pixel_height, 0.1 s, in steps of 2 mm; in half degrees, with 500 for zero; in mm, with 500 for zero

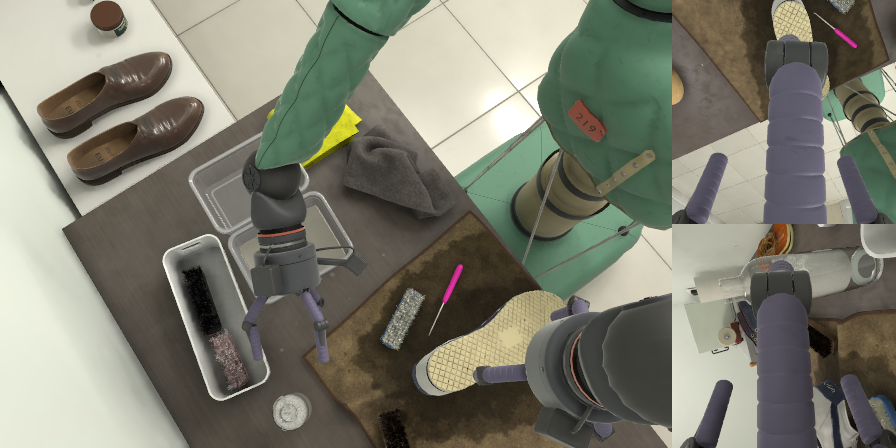R -44 810 45, 15 39 -91, -55 80 25, 102. L 202 599 15, 0 100 0, -57 0 82, 102. Camera 1706, 0 96 27, 100 0 0

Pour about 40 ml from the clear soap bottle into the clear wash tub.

R308331452500499500500 L536370553500500500500
